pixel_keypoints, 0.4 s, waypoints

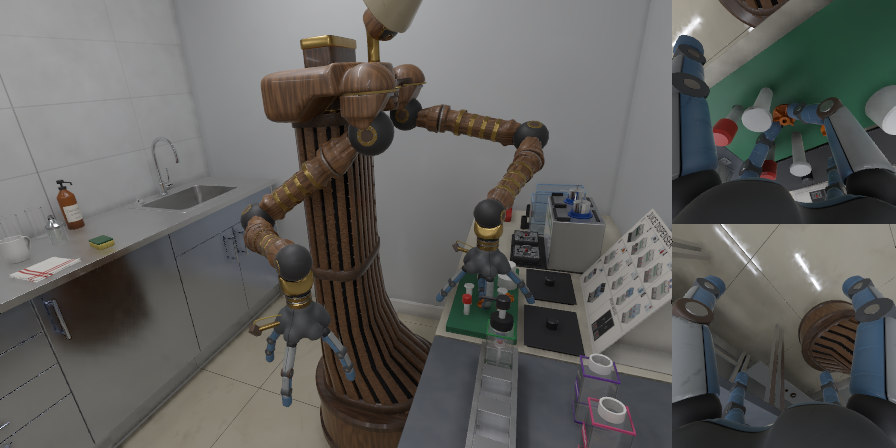R -68 346 906, 9 93 36, 36 -37 86, 195, tips 0 -110 179, 109 0 179, 0 109 179, -109 0 179. L 451 233 1122, 9 93 35, 19 -37 91, 20, tips 0 20 178, 130 0 170, 0 -20 178, -130 0 169. Base. Camera 695, -9 -93 -36

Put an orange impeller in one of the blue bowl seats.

R466647500t500500500i500500500m500500500r500500500 L648555497646604491647611503t500494497i490500505m500510495r513500507 B500500500
